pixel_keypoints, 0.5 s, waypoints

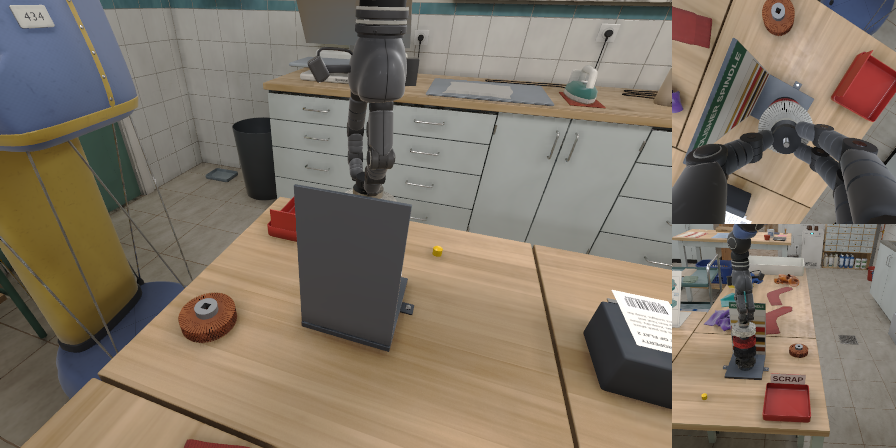R 49 -73 500, -2 84 54, -9 -54 84, 26, tips 0 -24 176, 15 24 177, -15 24 177. Camera 460, 1 -84 -54

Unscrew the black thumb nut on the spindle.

R541291502543424529525417476t500531485i500474490m500474490
